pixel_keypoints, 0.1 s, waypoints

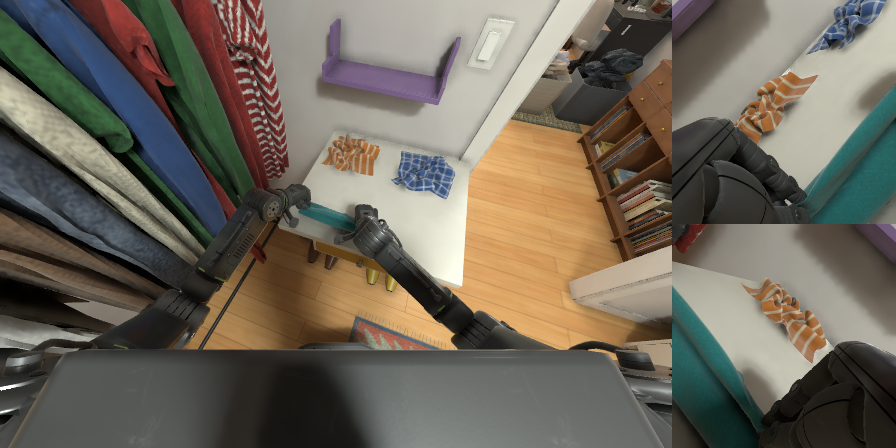R 70 -6 702, -1 30 95, 3 -95 30, 0, tips 13 33 106, 18 43 106, 4 41 106, -11 38 102, -23 40 92. L -96 -62 731, 13 34 93, -53 82 -22, 0, tips 13 -31 105, 18 -42 106, 3 -39 106, -10 -39 102, -24 -40 92. Base. Head 0 57. Camera 1457, 2 -54 -84

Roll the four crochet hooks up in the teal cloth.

R525479500520503501520494501t501517494i499488496m500495498r500500500l499500500 L458447499466479498471467501t501485495i498510496m500504498r500500500l501499500 B500500500 E501497
